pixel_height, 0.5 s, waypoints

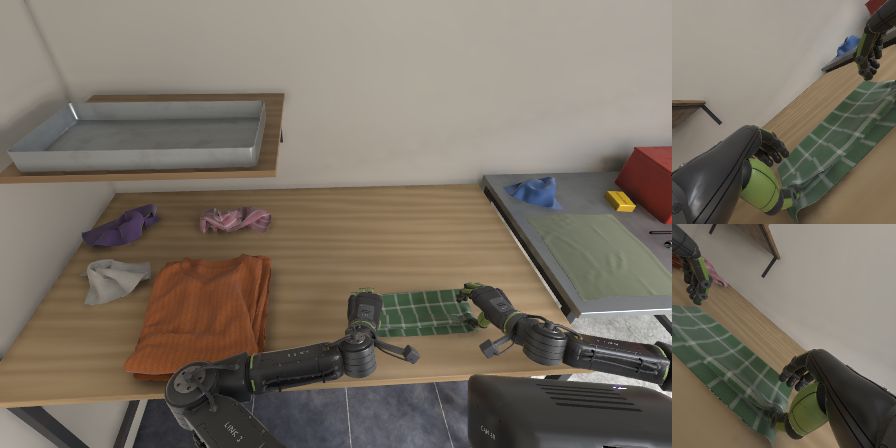R 339 741 547, -15 89 44, -27 -46 84, 42, tips 15 18 124, 21 75 125, 4 75 125, -13 76 122, -28 78 109. L 100 742 531, 9 88 46, -17 47 -87, 42, tips 15 -18 124, 21 -75 125, 4 -75 125, -12 -76 122, -27 -78 110. Base. Camera 777, 1 65 76, 100 -1 0

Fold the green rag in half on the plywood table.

R463309035472502491506t501497500i500503500m500503500r500503500l500503500 L372314033471497506506t500503500i500497500m500497500r500497500l500497500 B500500500
